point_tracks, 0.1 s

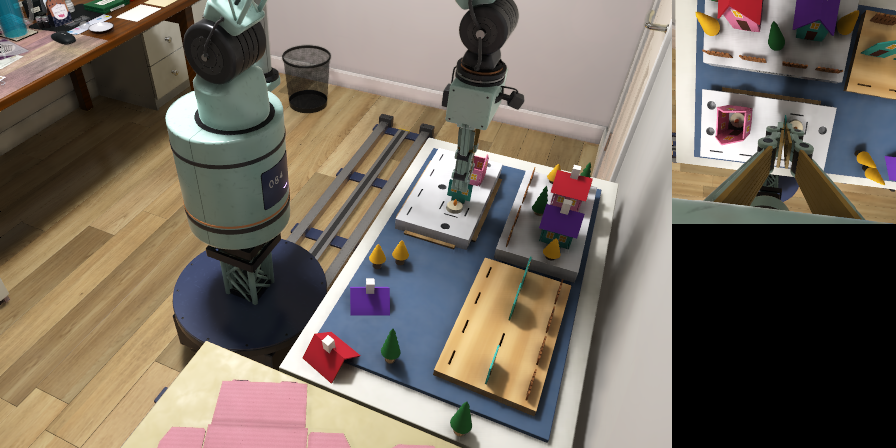R 266 -93 1223, 0 76 66, -43 59 -68, 1. Camera 1629, 0 -75 -66
0: (469.1, 130.5, 1.144)
1: (461.8, 176.6, 1.230)
2: (459.1, 181.8, 1.216)

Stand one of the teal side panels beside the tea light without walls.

0: (468.7, 132.7, 1.148)
1: (461.6, 178.5, 1.233)
2: (458.9, 183.7, 1.219)
